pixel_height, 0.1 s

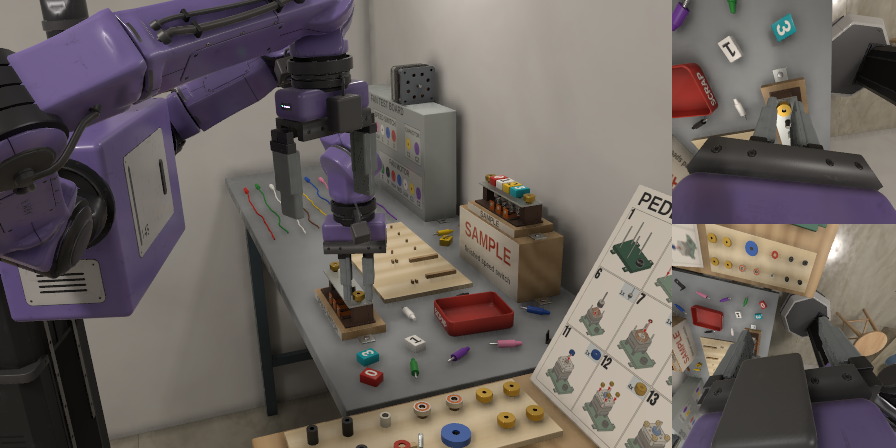R -21 232 722, 1 100 0, -77 0 -64, 94. L 8 472 962, 0 100 0, -99 0 10, 23. Base. Camera 545, -2 35 94, 100 6 0

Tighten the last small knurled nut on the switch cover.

R329193313 L357289073500430501500 B500500500
